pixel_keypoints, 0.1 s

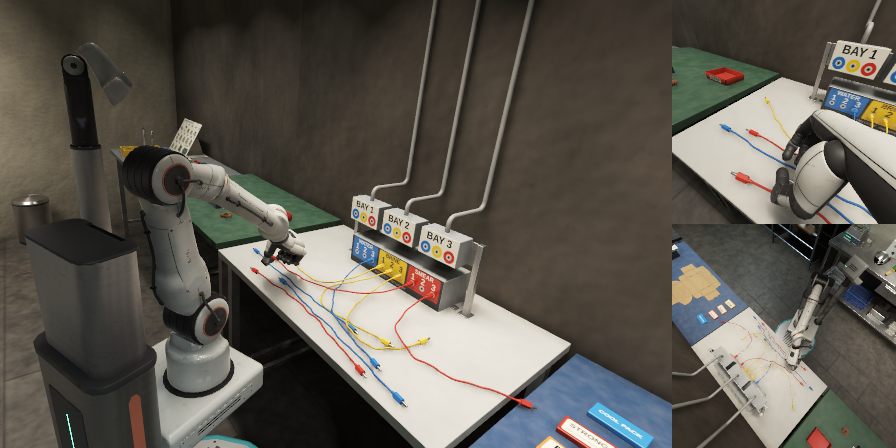R -217 132 1357, -43 70 57, 65 -21 73, 5, tips 24 48 155, 25 86 157, 9 62 105, -14 57 94, -31 55 85. Base. Camera 686, 9 -93 -35

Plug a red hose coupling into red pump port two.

R443525512427561507432558508t500500500i500499500m500500500r500500500l500501500 B500500500
